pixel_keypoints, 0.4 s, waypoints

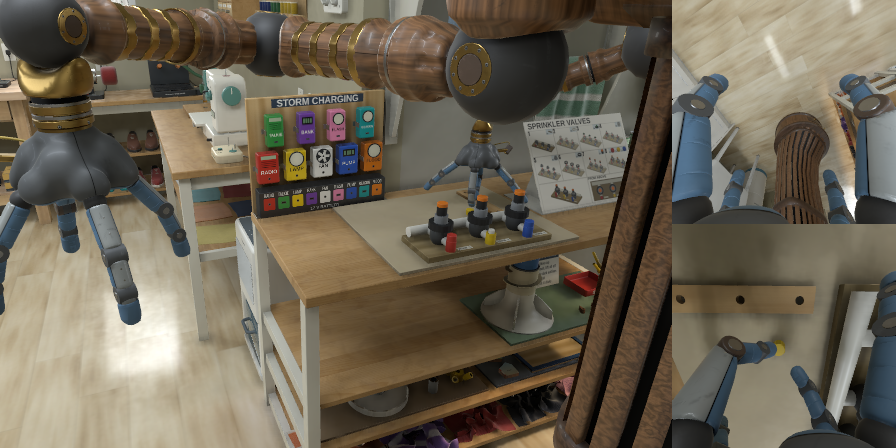R 424 -79 1580, 0 92 40, -39 37 -84, 36, tips 0 -28 179, 146 0 158, 0 28 179, -146 0 157. L -294 58 630, 0 91 40, -65 -31 69, 195, tips 0 110 179, 110 0 179, 0 -110 179, -110 0 179. Camera 639, 0 -91 -41

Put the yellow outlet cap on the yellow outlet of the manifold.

R638406506634456509632467504t500500500i500500500m500500500r500500500 L242431499
